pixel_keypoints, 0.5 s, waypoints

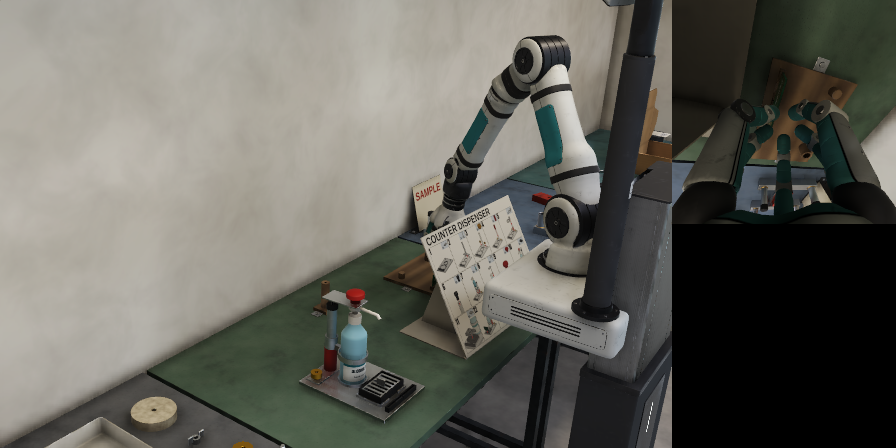R 290 84 2098, -14 88 45, -26 -47 84, 29, tips 0 -22 147, 21 -7 146, 13 19 146, -14 18 147, -22 -7 146. Base. Camera 943, 3 -93 -37

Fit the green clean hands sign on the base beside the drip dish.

R612510510607575508599559511t500501500i499500500m500500500r501499500l500500500 B500500500
